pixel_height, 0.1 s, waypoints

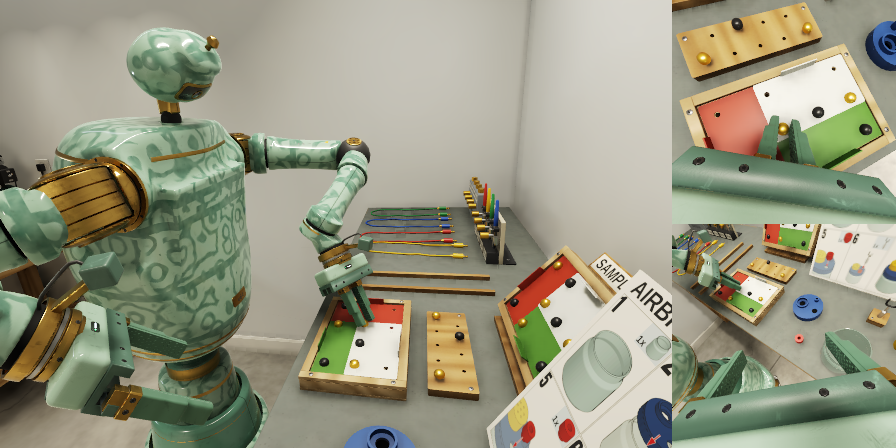R -185 276 335, 63 67 40, 53 1 -85, 110. L 28 425 661, 37 84 -40, -74 0 -67, 16. Base. Camera 474, -2 32 95, 100 7 0

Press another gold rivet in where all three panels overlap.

R184375198 L363324031500500501484 B500500500
